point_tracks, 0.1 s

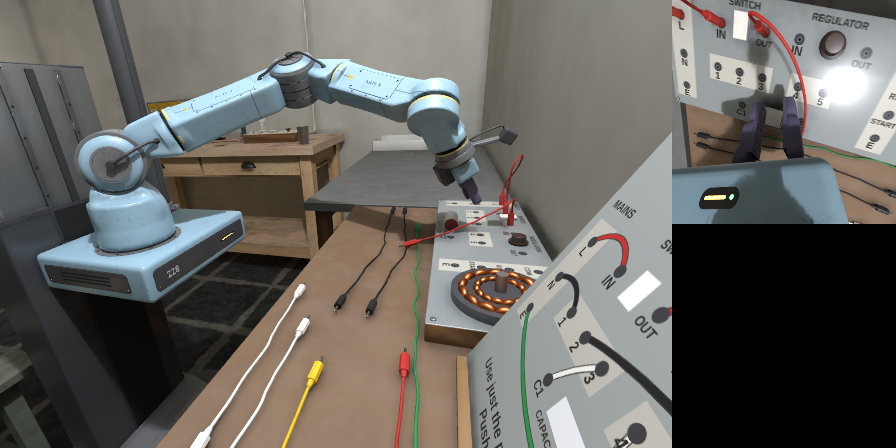R 270 -53 644, 53 74 41, 11 42 -90, 21. Base. Camera 304, -7 -93 -35
0: (449.0, 144.1, 0.595)
1: (468.2, 192.1, 0.662)
2: (478.4, 199.4, 0.625)
base: (0.000, 0.000, 0.000)

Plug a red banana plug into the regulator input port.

0: (443.6, 143.0, 0.596)
1: (456.7, 195.8, 0.662)
2: (464.7, 203.3, 0.625)
